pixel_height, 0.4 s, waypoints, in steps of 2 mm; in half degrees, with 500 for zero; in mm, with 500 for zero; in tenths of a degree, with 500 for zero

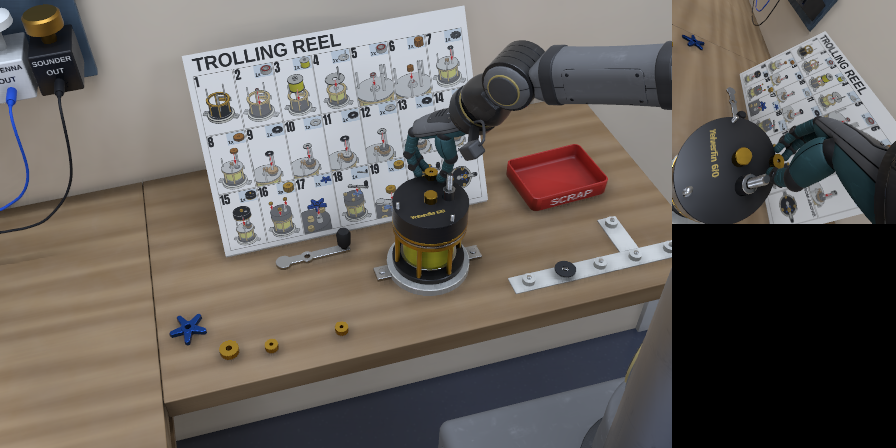R 93 697 797, 2 100 0, -78 2 62, 20, tips 13 23 104, 20 56 105, 5 56 105. Base. Camera 1658, -4 70 71, 100 6 0

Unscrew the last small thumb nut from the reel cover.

R430170481501612502502t500499500i499501500m500500500 B500500500
